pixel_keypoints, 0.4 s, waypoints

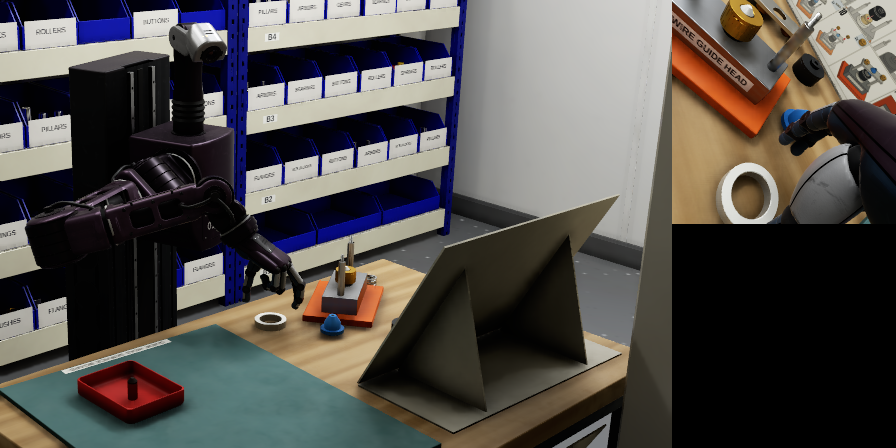R -108 125 1879, -4 95 31, 99 9 -15, 72, tips 12 -3 104, 20 82 105, 5 81 105, -8 33 56, -18 33 50. Base. Camera 759, 4 -95 -31

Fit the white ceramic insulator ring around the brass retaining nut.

R436535505413631504457638506t500510500i500492500m500492500r500500500l500500500 B500500500
